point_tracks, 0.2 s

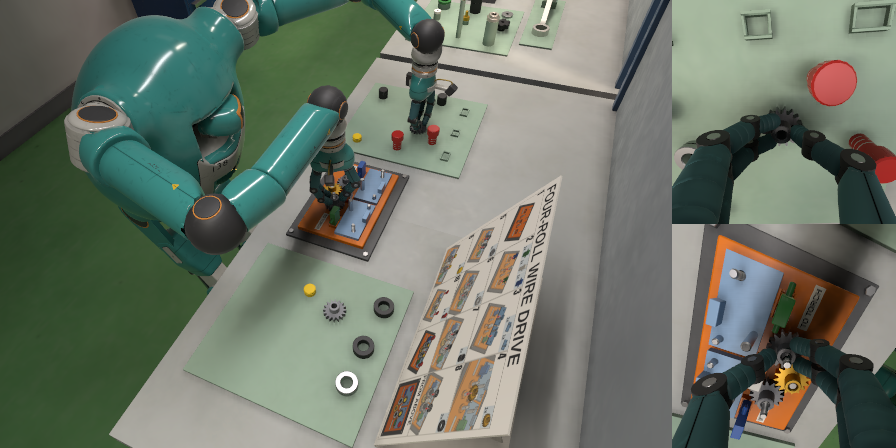R -2 -62 1020, 6 64 76, -100 4 5, 14, tips 0 -16 145, 12 14 146, -12 16 147. L 215 -264 1210, 5 64 77, -51 68 -53, 10, tips 0 14 145, 12 -12 145, -12 -14 146. Base. Camera 786, -6 -65 -76
0: (330.6, 153.1, 0.928)
1: (342.0, 194.5, 1.019)
2: (326.6, 195.1, 1.021)
3: (0.000, -0.016, 0.145)
4: (0.012, 0.014, 0.146)
5: (-0.012, 0.016, 0.147)
10: (422.1, 80.6, 1.118)
11: (415.5, 124.3, 1.202)
12: (420.3, 117.9, 1.218)
13: (0.000, 0.014, 0.145)
14: (0.012, -0.012, 0.145)
15: (-0.012, -0.014, 0.146)
base: (0.000, 0.000, 0.000)

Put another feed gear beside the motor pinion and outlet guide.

0: (329.7, 143.5, 0.908)
1: (342.0, 186.6, 0.998)
2: (325.2, 187.2, 1.000)
4: (0.012, 0.016, 0.146)
5: (-0.012, 0.017, 0.147)
10: (422.1, 80.5, 1.118)
11: (416.3, 123.1, 1.205)
12: (419.5, 118.8, 1.215)
13: (0.000, 0.003, 0.141)
14: (0.012, -0.006, 0.143)
15: (-0.012, -0.003, 0.143)
